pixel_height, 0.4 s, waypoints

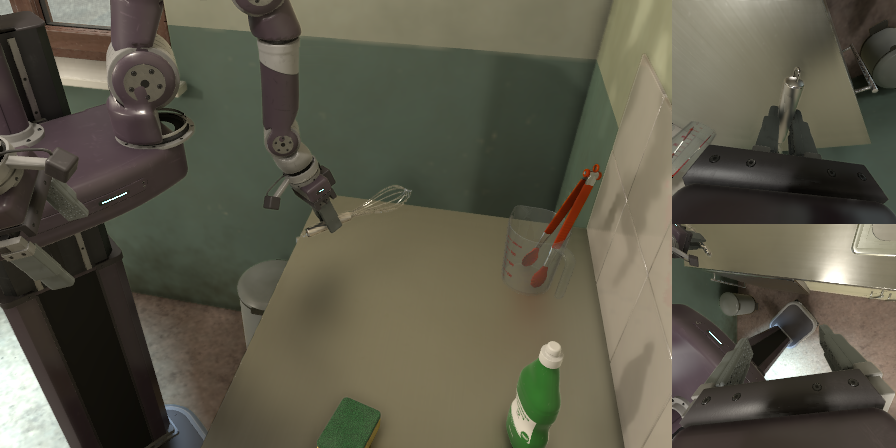R -330 444 551, 24 93 27, 11 25 -96, 94. L -12 712 953, 39 92 5, -50 17 85, 18. Camera 789, 0 60 80, 100 0 0

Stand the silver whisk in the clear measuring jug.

R066242345500500500500 L337199138471479490482
